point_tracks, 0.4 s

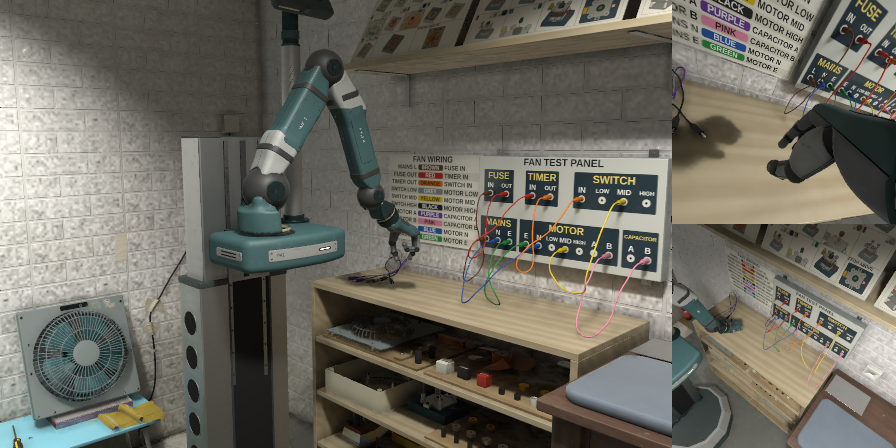R 198 95 1766, -2 91 41, 97 -8 22, 13, tips 15 27 124, 15 66 126, 6 44 75. Base. Camera 457, -1 -99 -14
0: (405.3, 217.8, 1.717)
1: (397.3, 255.9, 1.762)
2: (408.0, 254.8, 1.770)
3: (0.015, 0.027, 0.124)
4: (0.015, 0.066, 0.126)
5: (0.006, 0.044, 0.075)
base: (0.000, 0.000, 0.000)

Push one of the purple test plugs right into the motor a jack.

0: (405.0, 217.7, 1.717)
1: (397.0, 255.8, 1.763)
2: (407.7, 254.7, 1.770)
3: (0.015, 0.026, 0.124)
base: (-0.095, 0.001, -0.016)
